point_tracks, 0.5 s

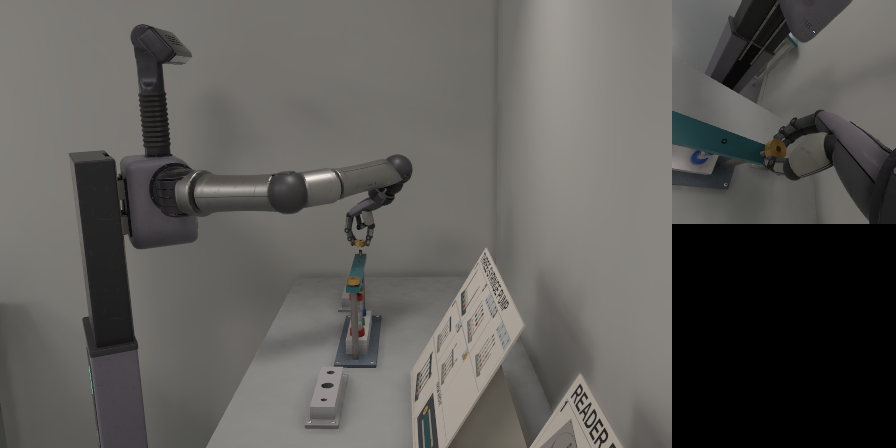R 60 41 1661, 4 98 21, -85 -8 52, 21, tips 13 22 105, 20 56 106, 5 56 106, -8 36 47. Base. Camera 604, -4 -98 -21
0: (358.0, 191.0, 1.635)
1: (367.1, 240.7, 1.650)
2: (352.3, 239.1, 1.671)
3: (0.013, 0.022, 0.105)
4: (0.020, 0.056, 0.106)
5: (0.005, 0.056, 0.106)
6: (-0.008, 0.036, 0.047)
base: (0.000, 0.000, 0.000)

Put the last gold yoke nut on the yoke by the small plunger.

0: (357.4, 194.0, 1.637)
1: (363.8, 243.3, 1.655)
2: (354.3, 242.3, 1.669)
3: (0.014, 0.034, 0.101)
4: (0.019, 0.051, 0.104)
5: (0.005, 0.050, 0.104)
